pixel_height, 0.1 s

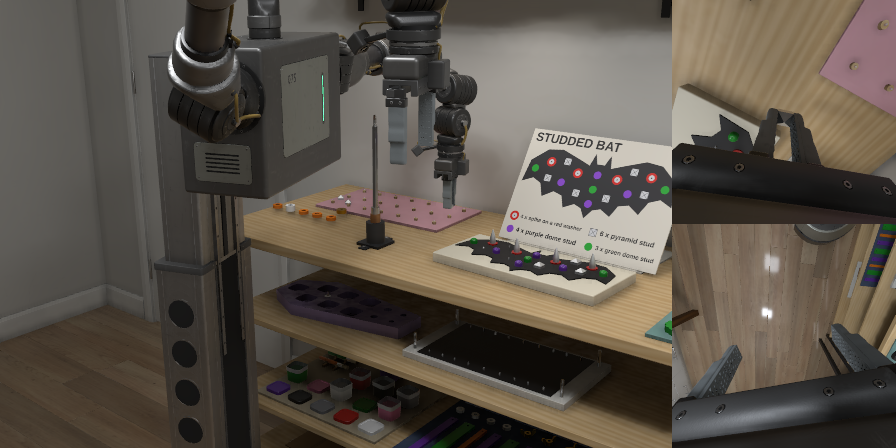R 97 228 1095, 0 100 0, 38 0 92, 110. L 276 577 2053, -1 100 0, 44 0 90, 17. Base. Camera 679, -1 29 96, 100 2 0

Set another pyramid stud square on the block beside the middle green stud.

R412145450 L462206103500508500483 B500500500
